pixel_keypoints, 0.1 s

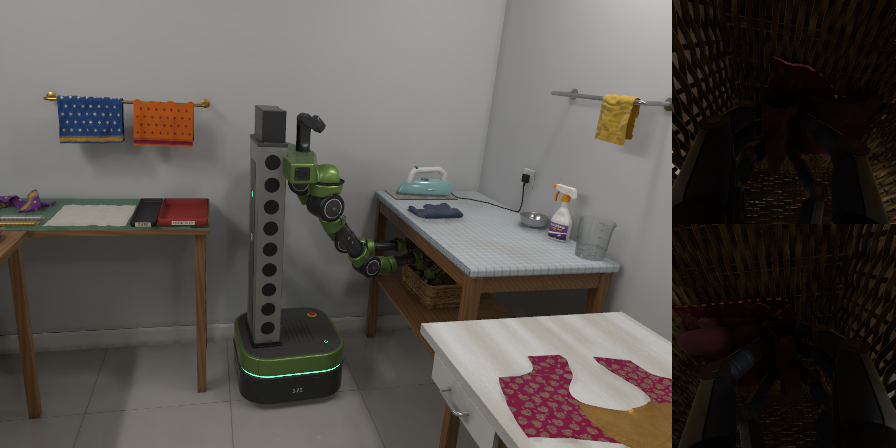R 469 338 2598, -10 89 46, -96 5 -29, 23, tips 0 -21 146, 12 19 146, -12 19 147. L 452 320 2656, 0 99 14, 95 -5 32, 23, tips 0 20 146, 12 -20 146, -12 -19 146. Base. Camera 1478, 6 -95 -30

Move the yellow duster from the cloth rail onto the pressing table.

R596569500596598501587599499t500498500i500502500m500503500 L587557500591590501581592499t500502500i500498500m500498500 B500500500
